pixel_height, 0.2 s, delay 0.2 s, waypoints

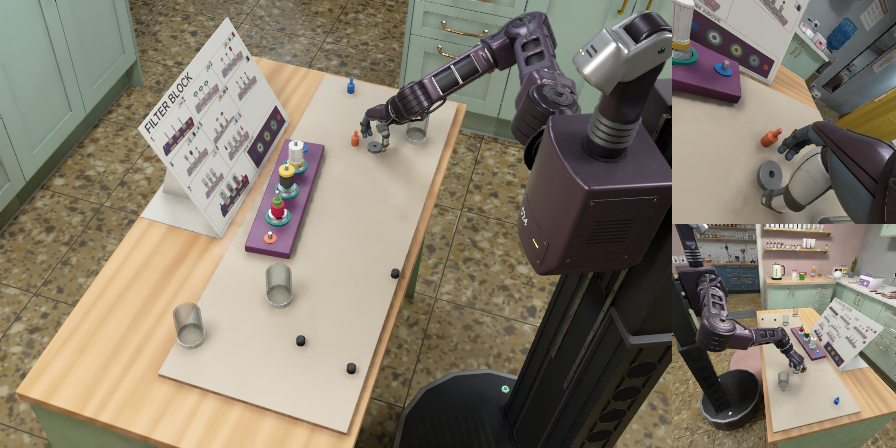R 133 1128 1304, 0 100 0, -58 0 82, 46, tips 12 10 105, 20 69 106, 5 68 106, -8 34 55, -18 32 50. Base. Camera 1168, 3 74 68, 100 -4 0

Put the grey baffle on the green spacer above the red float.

R374143026500500501499t500500500i500500500m500500500r500500499l500500500 B500500500
